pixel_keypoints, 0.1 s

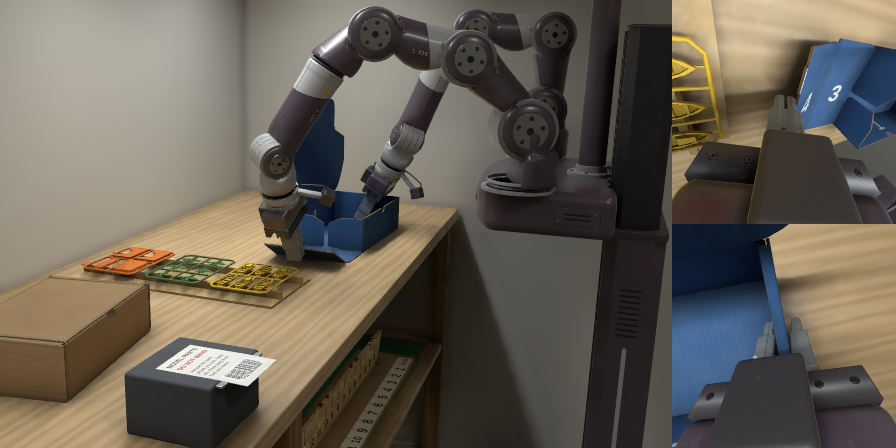R 65 -21 1896, -42 77 48, 39 -33 86, 20. L -79 55 1533, 16 78 61, 34 -62 71, 2. Base. Camera 447, 2 -97 -23

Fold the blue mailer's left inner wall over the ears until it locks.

R549429501523492503528485500 L451445507466509511459527505 B500500500
